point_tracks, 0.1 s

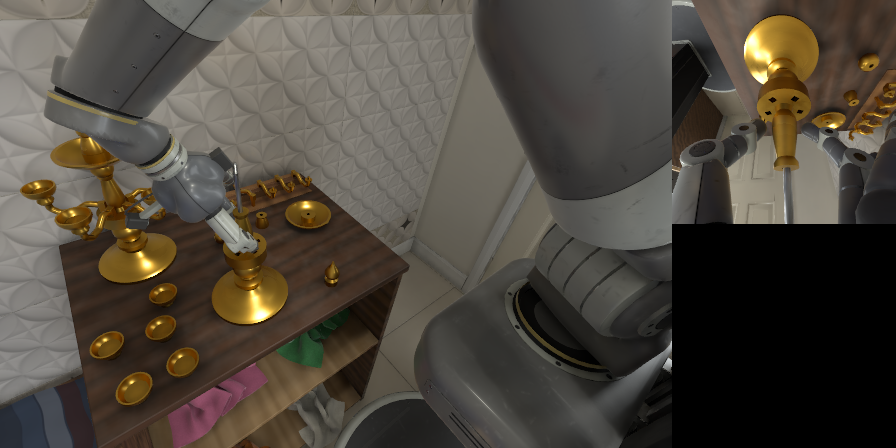R -167 10 578, 31 51 80, -50 -63 60, 44, tips 0 -35 176, 30 124 158, 0 33 178, -30 121 160. Base. Camera 571, 8 -77 -63
0: (195.6, 188.1, 0.481)
1: (246.3, 240.5, 0.559)
2: (234.3, 217.4, 0.597)
3: (0.000, -0.035, 0.176)
4: (0.030, 0.124, 0.158)
5: (0.000, 0.033, 0.178)
6: (-0.030, 0.121, 0.160)
base: (0.000, 0.000, 0.000)

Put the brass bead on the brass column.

0: (191.8, 183.8, 0.476)
1: (243.5, 239.2, 0.551)
2: (231.4, 214.0, 0.593)
3: (0.000, -0.038, 0.176)
4: (0.030, 0.124, 0.157)
5: (0.000, 0.035, 0.178)
6: (-0.030, 0.125, 0.157)
